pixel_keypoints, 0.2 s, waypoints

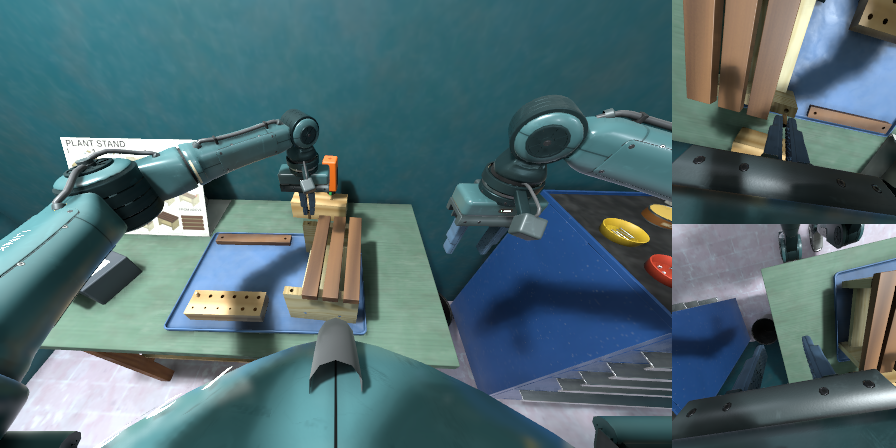R 236 40 404, -1 71 71, -100 -2 0, 50. L -71 -38 584, 1 70 71, -100 -1 2, 6. Base. Head 0 45. Camera 559, 0 -71 -71

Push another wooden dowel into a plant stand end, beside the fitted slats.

R664451500 L466423510467482508474482509 B500500500
